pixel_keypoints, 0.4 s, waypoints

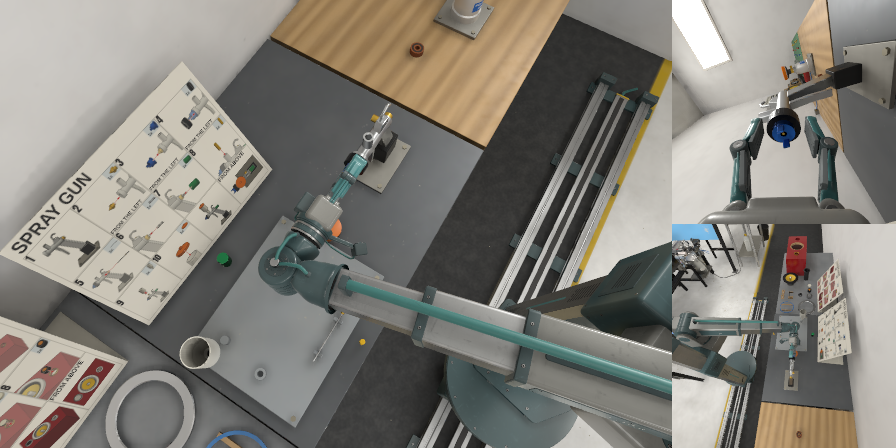R 31 -102 764, 53 -80 27, -23 17 96, 53. Base. Camera 856, 0 -32 -95

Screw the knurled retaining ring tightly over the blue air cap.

R481494500505397518526435483 B500500500
